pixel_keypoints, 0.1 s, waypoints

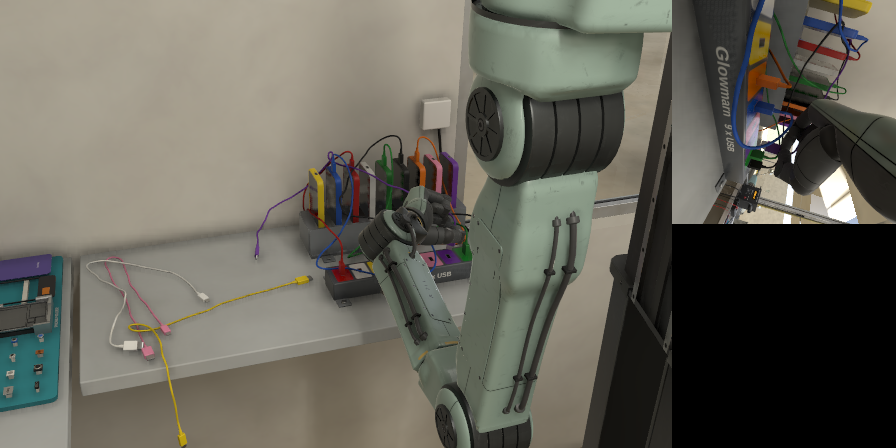R 222 8 1409, 85 15 50, -36 -53 77, 0, tips 23 48 128, 26 62 131, 8 54 75, -14 52 67. Camera 1612, -1 -88 -47

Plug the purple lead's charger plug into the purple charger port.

R567490500624510498616499501t502514492i503486490m500500500r500500500
